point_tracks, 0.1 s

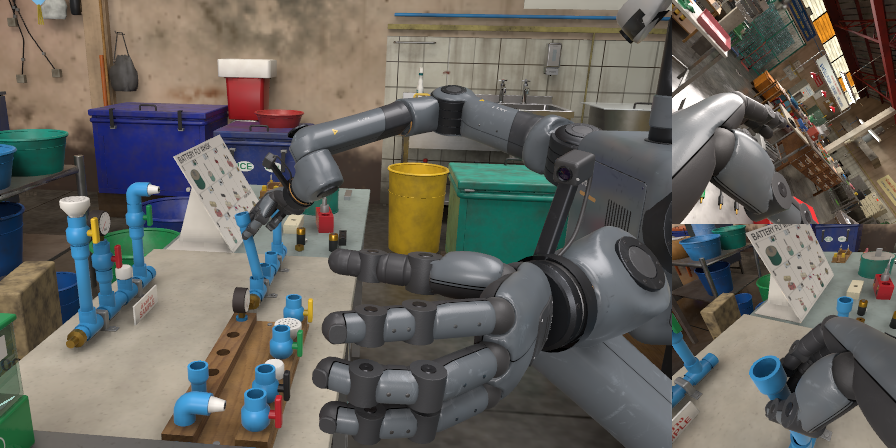R -180 13 1193, -67 72 15, -8 -27 96, 15, tips 16 28 123, 25 59 125, 6 60 125, -13 42 57. L 7 43 328, -100 -9 -1, 2 -29 96, 96, tips 17 13 122, 29 -106 123, 6 -107 125, -18 -107 121. Base. Camera 479, 2 -96 -29
0: (286.1, 186.2, 1.175)
1: (246.9, 231.5, 1.176)
2: (248.0, 226.8, 1.209)
3: (0.016, 0.028, 0.123)
4: (0.025, 0.059, 0.125)
5: (0.006, 0.060, 0.125)
6: (-0.013, 0.042, 0.057)
10: (557.8, 318.3, 0.329)
11: (347.1, 262.2, 0.384)
12: (347.7, 350.8, 0.273)
13: (0.017, 0.013, 0.122)
14: (0.029, -0.106, 0.123)
15: (0.006, -0.107, 0.125)
16: (-0.018, -0.107, 0.121)
base: (0.000, 0.000, 0.000)

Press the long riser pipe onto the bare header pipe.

0: (289.2, 188.7, 1.177)
1: (247.9, 230.7, 1.184)
2: (248.5, 227.9, 1.203)
3: (0.020, 0.056, 0.113)
4: (0.024, 0.044, 0.119)
5: (0.006, 0.046, 0.118)
6: (-0.013, 0.041, 0.058)
10: (558.1, 319.1, 0.329)
11: (347.2, 262.7, 0.383)
12: (347.8, 351.8, 0.272)
